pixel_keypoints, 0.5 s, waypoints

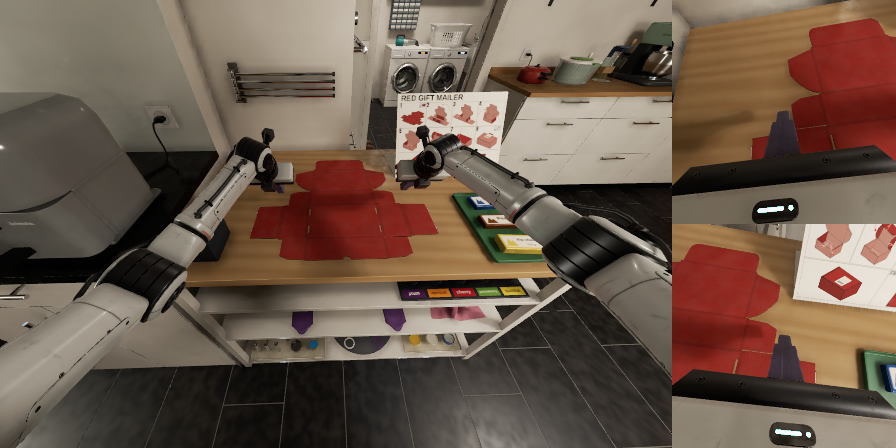R 228 -127 747, -2 12 99, 100 -2 3, 0. L -182 -116 739, -2 13 99, 100 -2 2, 0. Base. Head 0 45. Camera 1363, 0 -71 -70

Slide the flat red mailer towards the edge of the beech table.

R582423501565442501571442501 L434428499449446499440446499 E499500
